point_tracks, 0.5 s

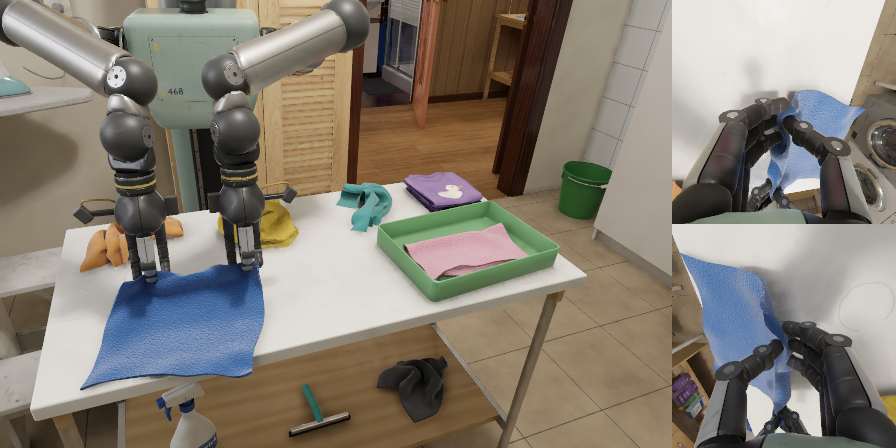R -312 83 812, 1 93 38, -35 -35 87, 3, tips 0 -9 143, 23 7 145, 0 12 146, -23 8 145. L -158 68 847, 0 93 37, 29 35 -89, 2, tips 0 7 143, 23 -4 144, 0 -13 147, -23 -6 145. Base. Camera 1374, 3 -86 -51
0: (139.0, 205.5, 0.766)
1: (150.6, 275.3, 0.802)
2: (150.3, 269.2, 0.822)
3: (0.000, -0.009, 0.143)
4: (0.023, 0.007, 0.145)
5: (0.000, 0.012, 0.146)
6: (-0.023, 0.008, 0.145)
10: (240.1, 196.8, 0.803)
11: (246.0, 264.1, 0.837)
12: (244.5, 258.8, 0.857)
13: (0.000, 0.007, 0.143)
14: (0.023, -0.004, 0.144)
15: (0.000, -0.013, 0.147)
16: (-0.023, -0.006, 0.145)
base: (0.000, 0.000, 0.000)

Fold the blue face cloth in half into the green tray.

0: (142.7, 204.8, 0.812)
1: (154.1, 267.3, 0.861)
2: (153.7, 261.5, 0.877)
3: (0.000, -0.001, 0.140)
4: (0.023, 0.005, 0.144)
5: (0.000, 0.005, 0.144)
6: (-0.023, 0.006, 0.144)
10: (239.4, 196.9, 0.847)
11: (244.4, 257.5, 0.896)
12: (243.1, 252.0, 0.912)
13: (0.000, -0.001, 0.139)
15: (0.000, -0.003, 0.144)
16: (-0.023, -0.003, 0.144)
